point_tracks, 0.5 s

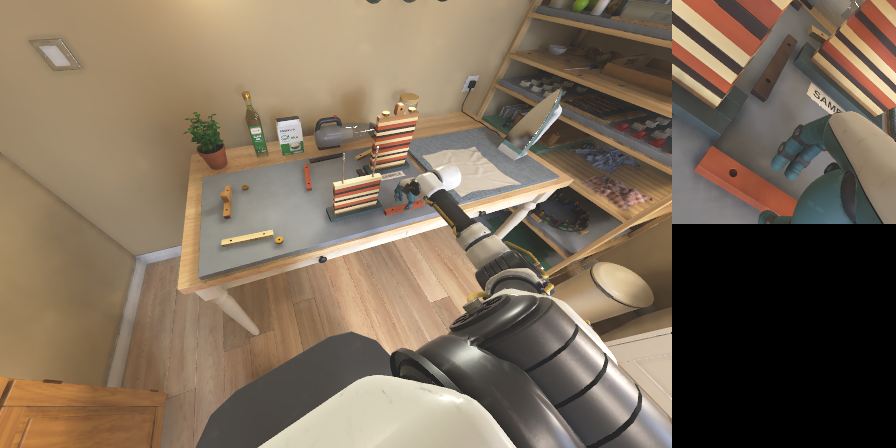R 254 -79 848, -1 63 78, -34 -73 59, 35, tips 15 22 124, 24 71 125, 6 72 125, -10 40 66, -22 39 59. Base. Head -29 49. Camera 666, 2 -63 -78
0: (410.8, 177.0, 0.755)
1: (405.8, 207.1, 0.832)
2: (398.4, 197.3, 0.864)
3: (0.015, 0.022, 0.124)
4: (0.024, 0.071, 0.125)
5: (0.006, 0.072, 0.125)
6: (-0.010, 0.040, 0.066)
7: (-0.022, 0.039, 0.059)
base: (0.000, 0.000, 0.000)
head: (-0.498, 0.850)

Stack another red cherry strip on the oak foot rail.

0: (408.7, 182.1, 0.772)
1: (403.0, 209.7, 0.853)
2: (397.7, 202.5, 0.877)
3: (0.015, 0.029, 0.124)
4: (0.024, 0.065, 0.125)
5: (0.006, 0.065, 0.125)
7: (-0.022, 0.039, 0.060)
